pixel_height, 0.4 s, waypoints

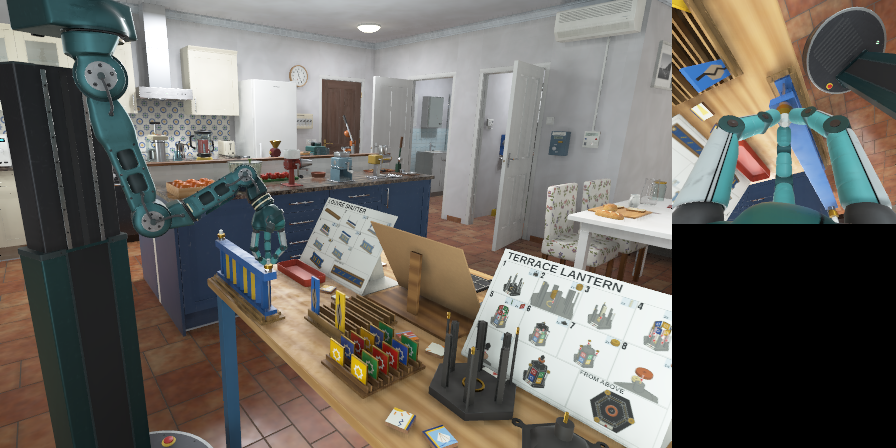R -190 396 1112, -1 100 1, -96 -2 29, 13, tips 0 -14 152, 14 8 152, -12 7 152. Base. Camera 589, 0 25 97, 100 -2 0

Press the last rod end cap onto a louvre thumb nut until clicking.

R267250218500500500514t500493500i505503500m495503500
